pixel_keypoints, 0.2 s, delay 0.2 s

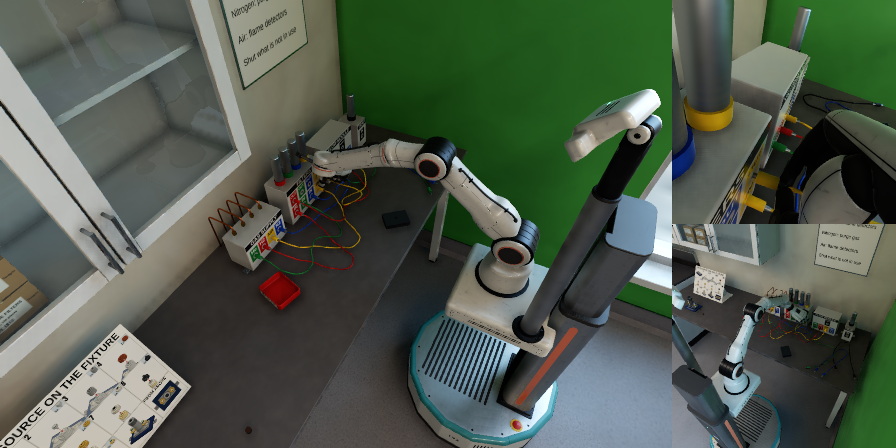R -43 -178 1683, -22 52 83, 52 -66 55, 0, tips 24 56 153, 27 76 155, 9 62 98, -14 57 88, -30 57 79. Base. Camera 2049, -7 -67 -73

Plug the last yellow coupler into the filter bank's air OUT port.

R490407501482437498486431502t505530483i507470478m500500493r500502494l500502495 B499500500
